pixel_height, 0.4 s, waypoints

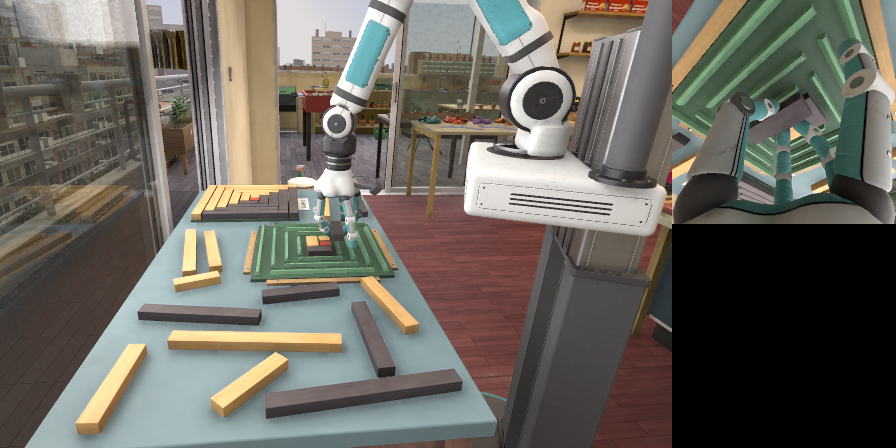R 9 359 908, -1 100 1, -100 -1 -9, 24, tips 0 -23 147, 89 -29 145, 12 15 146, -11 15 146, -94 -31 144. Base. Camera 424, 1 36 93, 100 -3 0

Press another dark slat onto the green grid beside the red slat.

R337236045499497499485t500513493i500500500m501492497r500489495l495498496 B500499500
